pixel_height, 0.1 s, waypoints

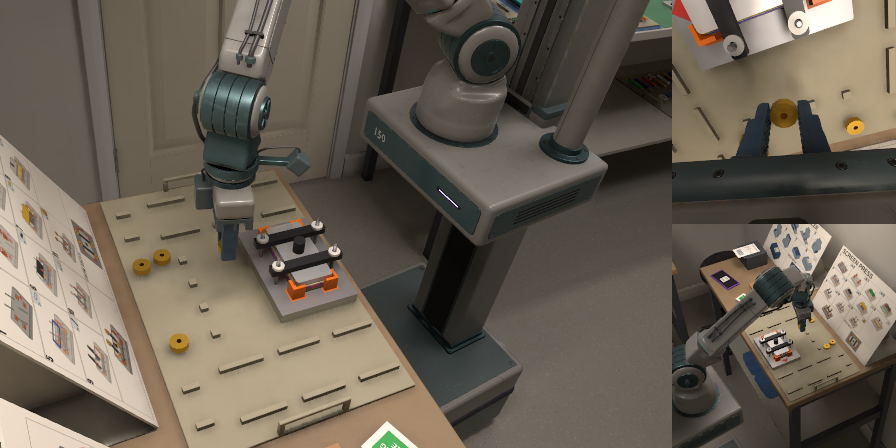R -63 648 668, -1 100 -1, 25 -1 -97, 25. Base. Camera 746, 9 66 75, 99 -14 0

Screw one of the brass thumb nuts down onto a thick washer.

R254218111500455500494 B500500500
